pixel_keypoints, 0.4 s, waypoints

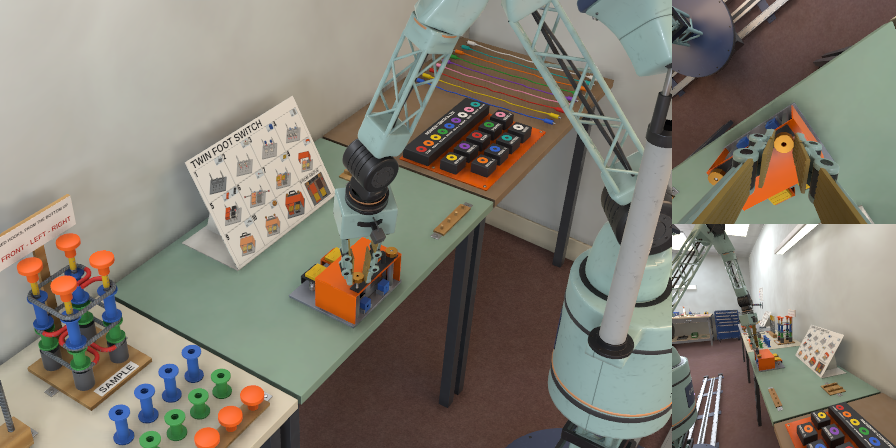R 50 108 2049, -5 67 74, -98 12 -18, 28. Base. Camera 1443, 1 -81 -59

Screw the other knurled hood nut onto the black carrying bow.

R525525504526576502517577505 B500501500
